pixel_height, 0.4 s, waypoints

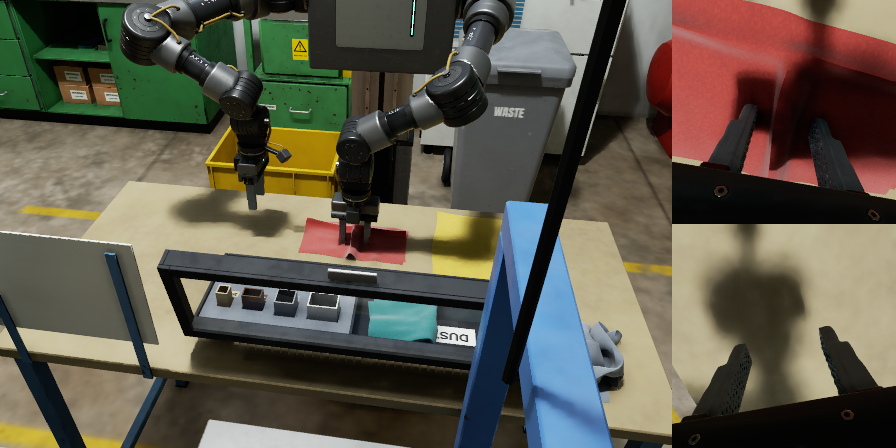R -200 790 1177, -1 100 -5, -15 -5 -99, 60. L 45 870 1112, 0 100 0, 98 0 -18, 46. Base. Camera 884, 0 60 80, 100 0 0

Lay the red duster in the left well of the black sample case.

R255197094 L354239010500499500493 B500500500
